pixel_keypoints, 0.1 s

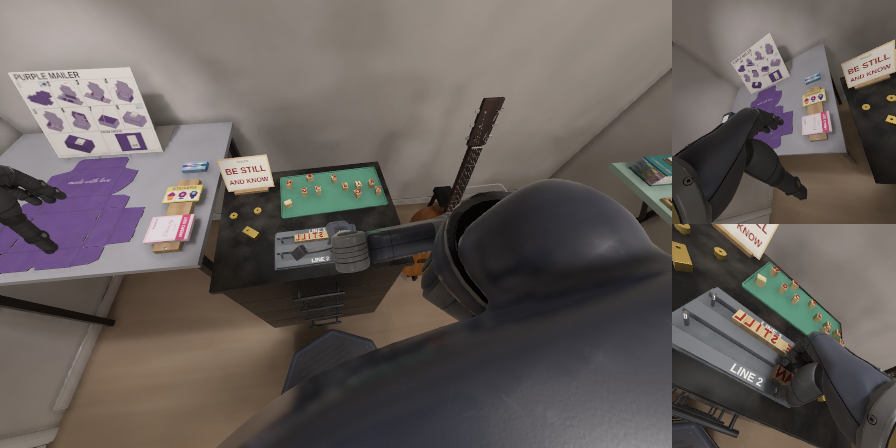R -3 70 658, 0 54 84, -13 -83 54, 16, tips 15 25 125, 16 70 126, 7 43 68, -10 41 60, -22 41 55. L -471 -9 370, 0 54 84, 51 72 -47, 96, tips 15 12 123, 21 -106 124, 4 -106 125, -13 -107 122, -28 -104 102. Base. Head -31 57. Camera 1448, 0 -54 -84

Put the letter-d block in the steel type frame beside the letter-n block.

R498502500499545496497524503t500499500i500500500m500500505r500501503l501499502 L124407500213531500219456500 B500500500
